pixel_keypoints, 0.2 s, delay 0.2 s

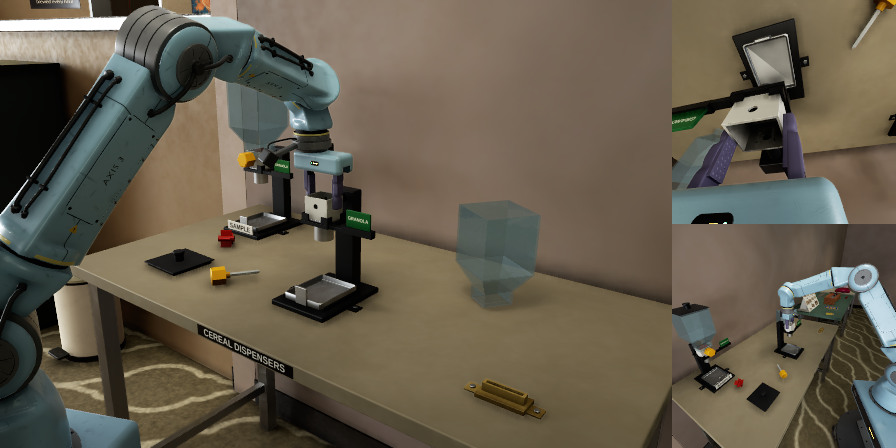R -41 -49 1077, 1 95 31, -77 -19 61, 50. Base. Camera 1202, 0 -95 -31

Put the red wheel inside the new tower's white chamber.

R473359502492463499458452505 B500500500
